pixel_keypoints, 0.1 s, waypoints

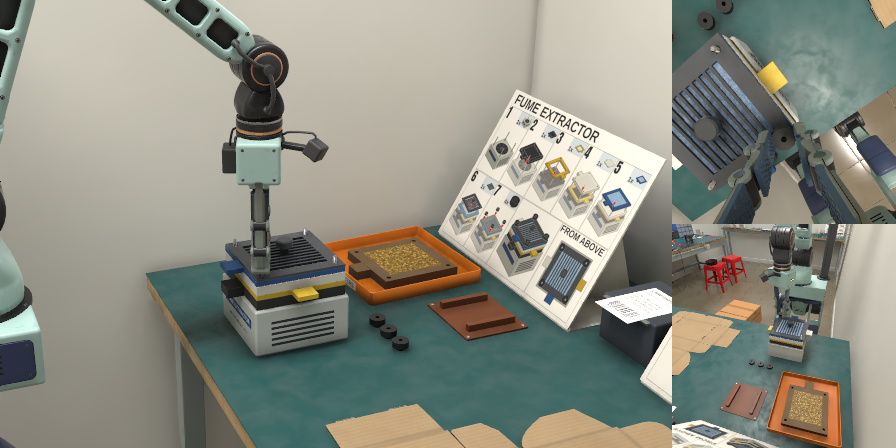R -108 43 1576, -1 92 39, 3 39 -92, 25. Base. Camera 806, 1 -92 -38

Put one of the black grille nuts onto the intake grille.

R424431501425540498424555504 B499499500
